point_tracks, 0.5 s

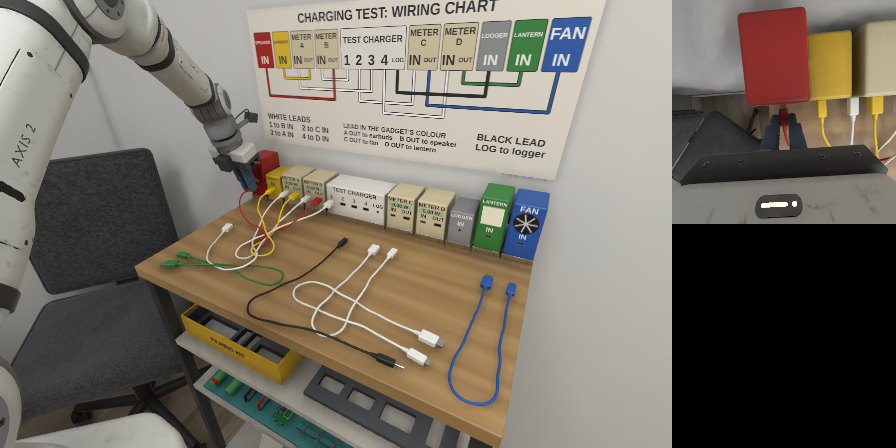R -221 -98 883, 19 69 70, 87 22 -45, 12. Base. Camera 398, -5 -87 -50
0: (229.2, 144.5, 0.799)
1: (243.5, 183.4, 0.890)
2: (252.9, 185.5, 0.876)
base: (0.000, 0.000, 0.000)

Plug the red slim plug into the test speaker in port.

0: (231.6, 144.1, 0.806)
1: (247.3, 183.1, 0.894)
2: (253.2, 184.4, 0.885)
